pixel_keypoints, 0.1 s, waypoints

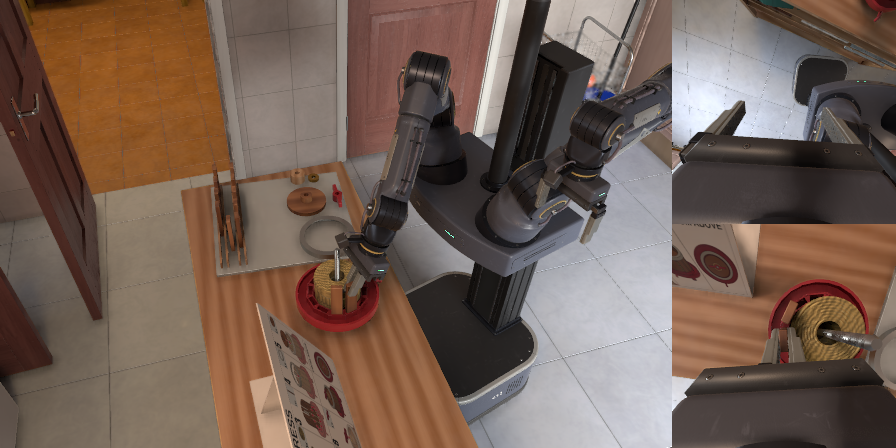R 35 152 1423, -35 79 51, -48 -61 63, 10. L 450 -11 1201, 0 72 70, -52 -60 61, 110. Base. Camera 1233, 0 -72 -69

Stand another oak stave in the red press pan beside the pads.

R533537502518604499510587504 L740421500701463500749520500 B501501500
